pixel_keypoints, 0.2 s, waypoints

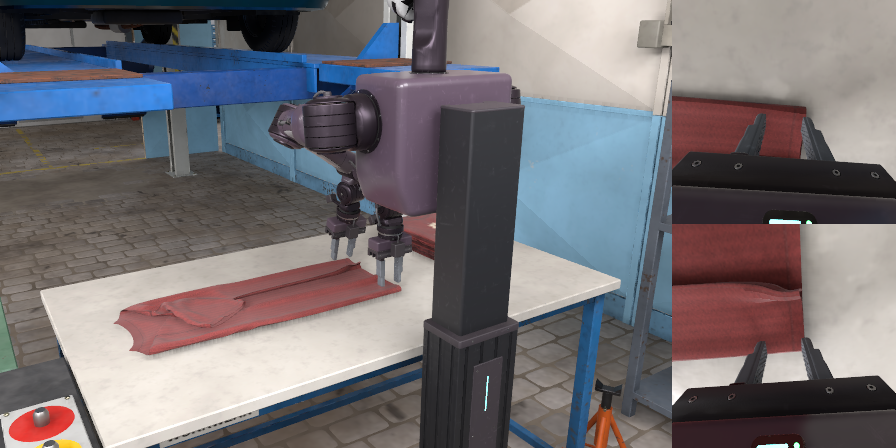R 142 147 1673, 1 95 30, 85 -16 49, 42. L 18 87 1863, -12 86 49, 86 -16 49, 43. Base. Camera 681, 0 -95 -30

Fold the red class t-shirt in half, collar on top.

R553525503542591503561584503 L509496502514546502496551502 B500500500
